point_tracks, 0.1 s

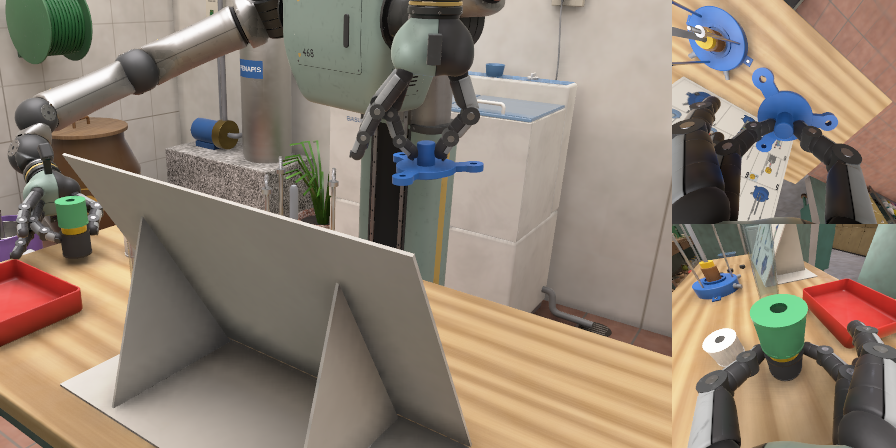R -430 12 1046, 57 59 -57, -79 20 -58, 38, tips 0 -29 145, 23 77 145, 0 27 146, -23 89 140. L 107 -92 758, -1 93 36, 99 5 -9, 15, tips 0 17 144, 23 -77 145, 0 -15 146, -23 -81 144. Camera 438, 2 -94 -35
0: (49.3, 188.9, 1.114)
1: (90.3, 226.6, 1.063)
2: (53.6, 234.1, 1.029)
3: (0.000, -0.029, 0.145)
4: (0.023, 0.077, 0.145)
5: (0.000, 0.027, 0.146)
6: (-0.023, 0.089, 0.140)
10: (432.2, 40.4, 0.715)
11: (440.4, 145.7, 0.757)
12: (410.4, 144.6, 0.760)
13: (0.000, 0.017, 0.144)
14: (0.023, -0.077, 0.145)
15: (0.000, -0.015, 0.146)
16: (-0.023, -0.081, 0.144)

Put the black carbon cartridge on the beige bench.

0: (49.3, 193.7, 1.117)
1: (85.5, 232.6, 1.061)
2: (58.4, 238.3, 1.037)
3: (0.000, -0.013, 0.140)
5: (0.000, 0.001, 0.137)
10: (432.4, 40.1, 0.715)
11: (434.4, 145.2, 0.757)
12: (416.8, 144.5, 0.759)
13: (0.000, -0.002, 0.135)
14: (0.023, -0.078, 0.145)
15: (0.000, 0.014, 0.131)
16: (-0.023, -0.080, 0.145)
